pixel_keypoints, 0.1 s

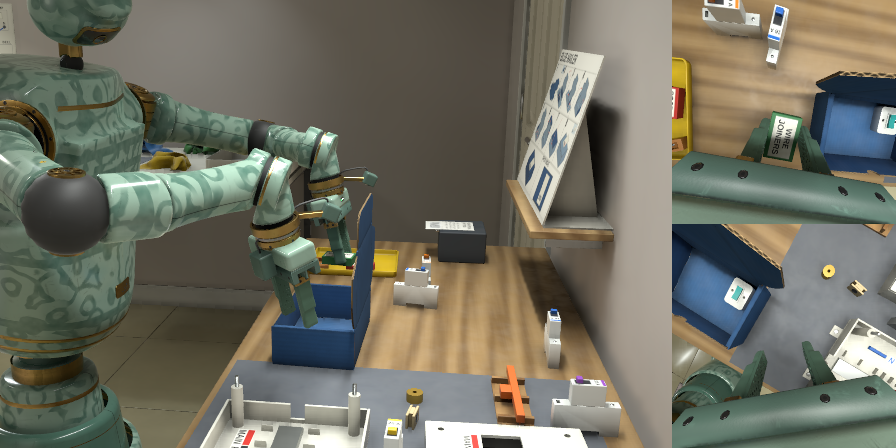R -56 129 1101, 20 90 39, 58 21 -79, 50. L 14 58 1465, 23 96 18, -25 23 -94, 39. Base. Camera 533, 1 -97 -25

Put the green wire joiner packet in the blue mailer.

R443521500449618500475640500 L492465461504562463509550461 B500500500
